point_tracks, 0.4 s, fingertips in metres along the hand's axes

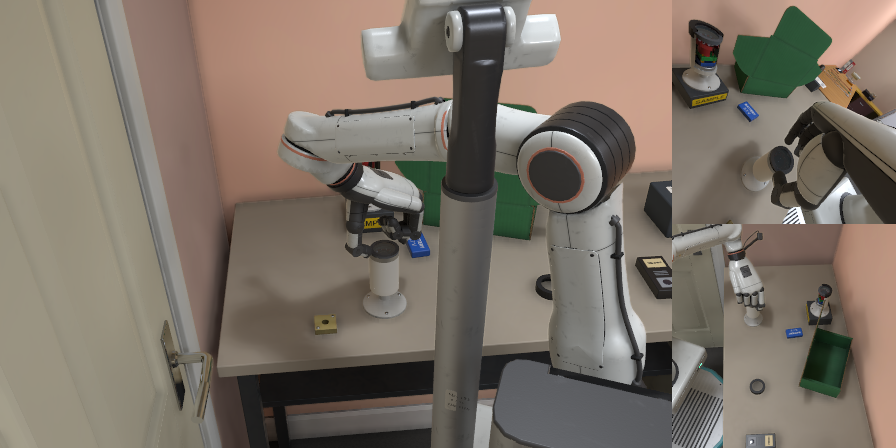R 87 40 1223, 6 83 55, 89 -30 34, 35, tips 19 28 162, 21 106 165, 9 62 105, -14 59 92, -31 56 84. Base. Camera 854, -5 -83 -56
0: (381.6, 188.1, 1.156)
1: (370.1, 250.1, 1.214)
2: (396.4, 240.6, 1.232)
3 thumb: (0.019, 0.028, 0.162)
4 index: (0.021, 0.106, 0.165)
5 middle: (0.009, 0.062, 0.105)
6 ring: (-0.014, 0.059, 0.092)
7 little: (-0.031, 0.056, 0.084)
base: (0.000, 0.000, 0.000)

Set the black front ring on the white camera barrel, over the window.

0: (381.7, 178.3, 1.145)
1: (369.6, 241.3, 1.202)
2: (396.7, 231.7, 1.222)
3 thumb: (0.021, 0.027, 0.164)
6 ring: (-0.014, 0.057, 0.094)
7 little: (-0.030, 0.056, 0.084)
